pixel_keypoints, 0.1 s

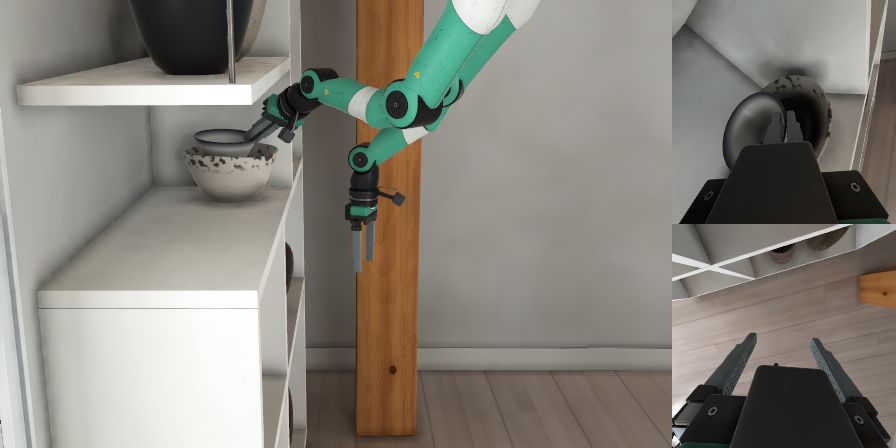R 64 86 1897, 0 97 25, 35 -24 91, 80. L -182 -189 1781, -62 35 70, 78 34 52, 7. Base. Camera 1312, 0 -97 -25

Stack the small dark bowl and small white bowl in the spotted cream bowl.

R527479500520563500533545500 L446343518419388513411383514 B500500500
